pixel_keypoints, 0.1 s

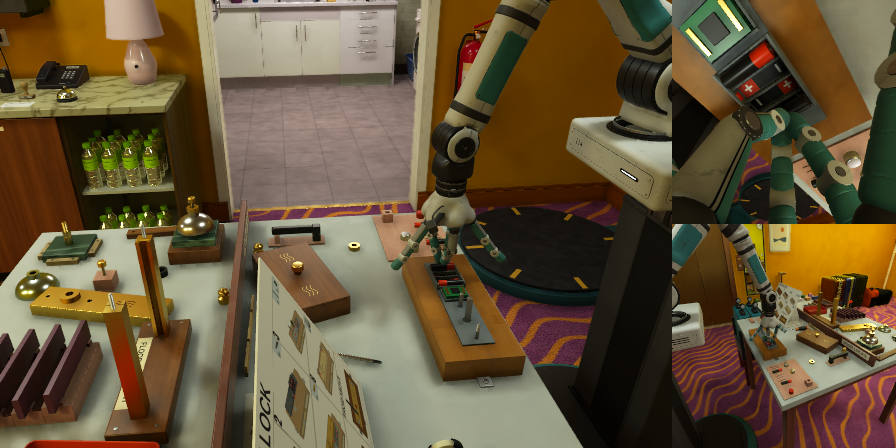R 224 68 1112, 1 88 47, -12 -47 88, 0, tips 0 -6 146, 110 -36 132, 6 4 149, -6 4 150, -108 -35 133. Base. Camera 662, -1 -88 -47

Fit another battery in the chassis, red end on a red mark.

R611477504608561496603547511t500521486i492502506m484482485r516482485l506502505 B500500500
